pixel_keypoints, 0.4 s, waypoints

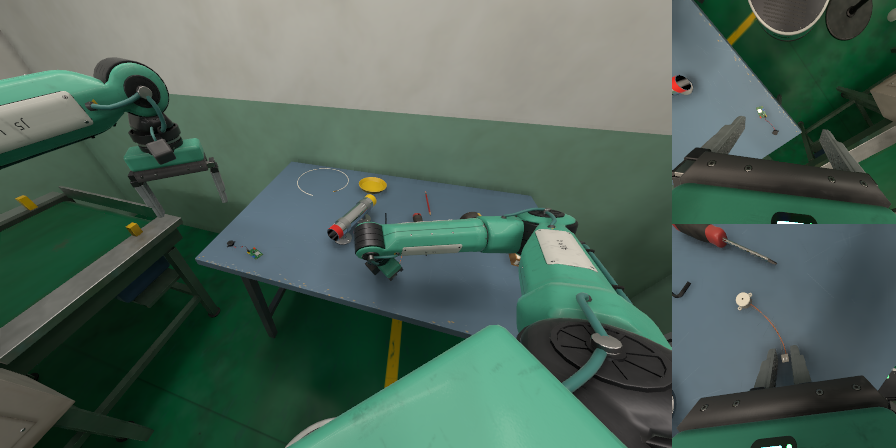R 167 143 691, 42 49 76, 51 56 -65, 20. L -300 -44 468, 0 75 66, -91 28 -32, 110. Camera 580, 0 -75 -66

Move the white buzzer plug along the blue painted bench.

R543544497547559502558575493 L329385504322481501390456507
